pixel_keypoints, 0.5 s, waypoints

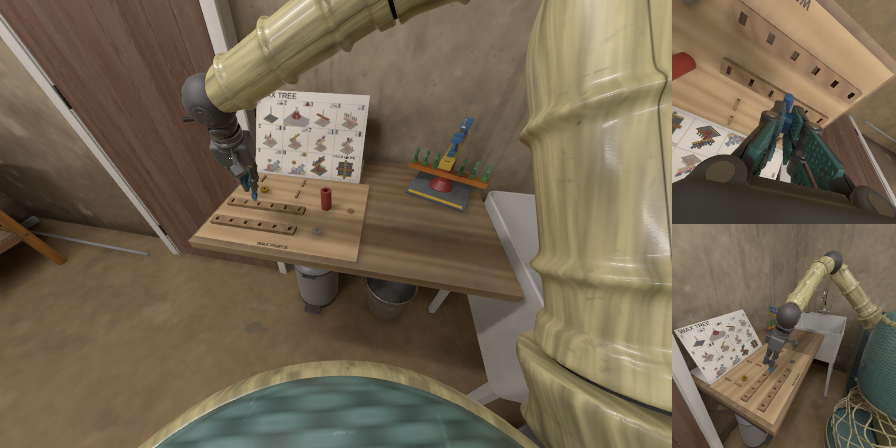R -233 -118 610, -3 44 90, -100 4 -6, 9. Base. Camera 477, 0 -72 -69

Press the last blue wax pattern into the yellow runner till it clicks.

R486343466486401472480402466 B500500500
